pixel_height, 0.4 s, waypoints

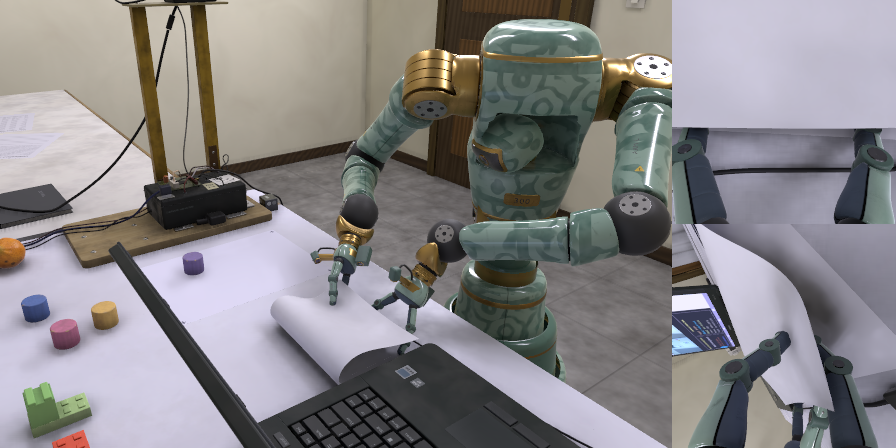R -5 467 746, -26 51 -82, 33 84 42, 0, tips 0 -1 97, 0 7 99. L 67 492 694, -60 70 -38, -53 0 85, 83, tips 0 50 96, 0 -49 96. Camera 500, 0 41 91, 100 0 0

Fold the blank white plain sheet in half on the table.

R333299032500499500500t500504498i500492497 L381333005500500499490t500497501i500505502
